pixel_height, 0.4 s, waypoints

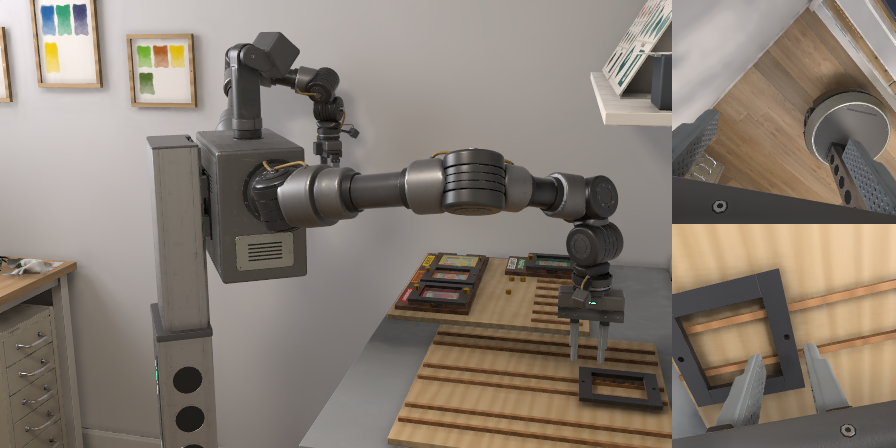R 446 571 1334, 0 100 0, -96 0 28, 35. L -24 420 2290, 0 100 0, 28 0 -96, 110. Base. Camera 650, 0 23 97, 100 1 0

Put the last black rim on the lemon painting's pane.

R585378034500501500500 L329179230 B500500500
